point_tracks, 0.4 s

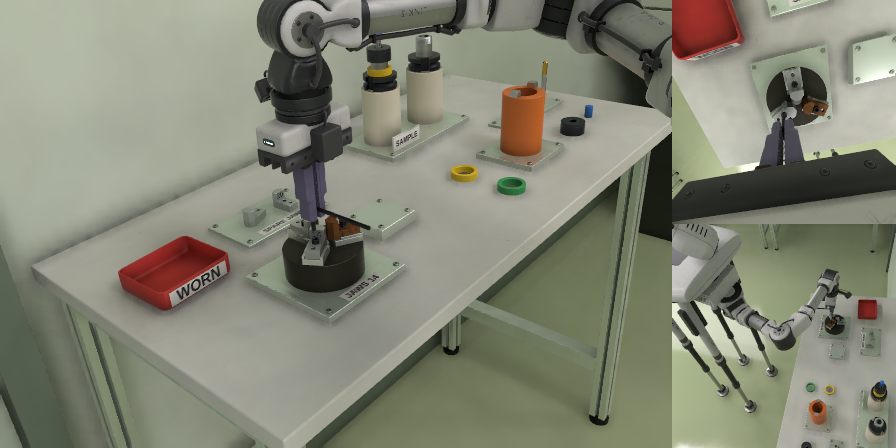R -29 -19 838, 7 87 49, 67 -40 62, 4. Base. Camera 503, -8 -87 -48
0: (302.4, 114.7, 0.780)
1: (304.8, 211.2, 0.831)
2: (318.5, 203.5, 0.846)
base: (0.000, 0.000, 0.000)

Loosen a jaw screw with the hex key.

0: (303.4, 123.8, 0.785)
1: (306.9, 218.4, 0.837)
2: (318.1, 212.0, 0.850)
